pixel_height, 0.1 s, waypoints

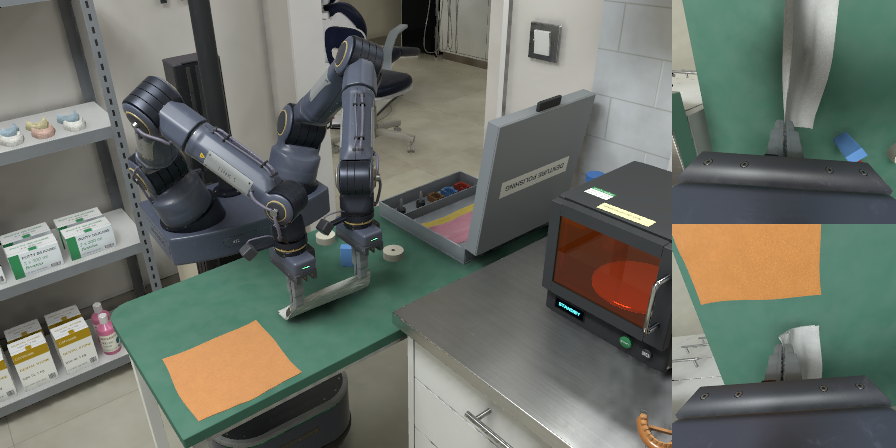R -128 743 1039, 0 100 -1, -54 1 84, 3. L 7 744 1132, 0 100 0, -54 0 84, 2. Base. Camera 804, -3 48 88, 100 6 0

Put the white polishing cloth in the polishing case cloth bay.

R289276106501501500503 L354249105500500499502 B500500500
